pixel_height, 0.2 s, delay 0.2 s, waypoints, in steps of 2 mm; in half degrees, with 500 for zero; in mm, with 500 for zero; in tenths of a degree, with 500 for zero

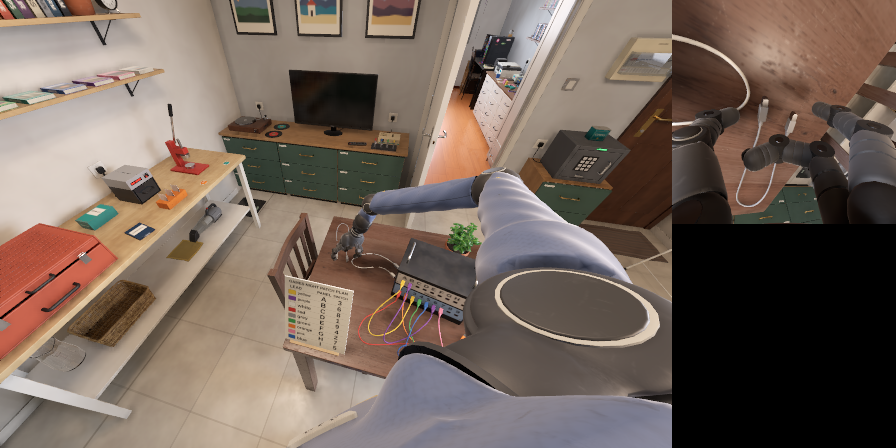R 34 944 759, -32 95 4, -93 -30 -21, 58, tips 0 -70 174, 15 46 178, -15 -25 119. Base. Camera 1737, 0 69 72, 100 0 0

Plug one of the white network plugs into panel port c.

R338257396496513501499t500501499i500500501 B501500500
